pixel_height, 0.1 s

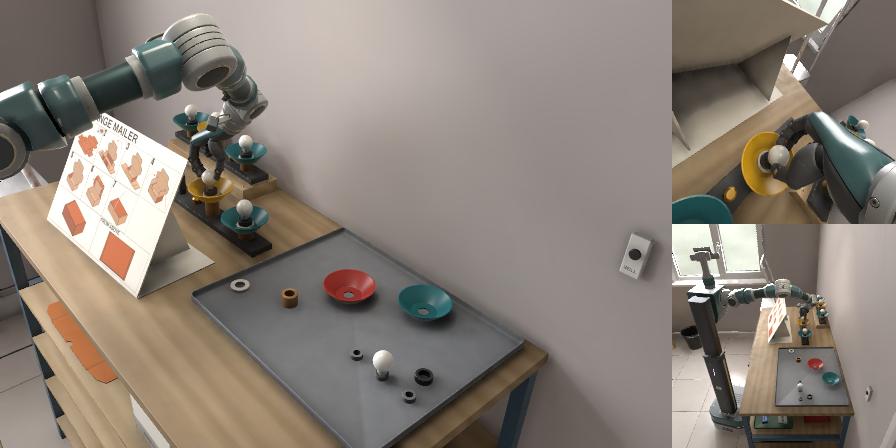R -279 654 1302, -1 100 -1, -89 0 45, 27, tips 15 26 124, 24 67 125, 6 68 125, -10 43 56, -22 42 51. Base. Camera 787, 2 52 86, 100 -3 0

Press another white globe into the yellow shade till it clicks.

R208172132500500500485t501518495i499491498m500490496r500499500l500500500 B500500500
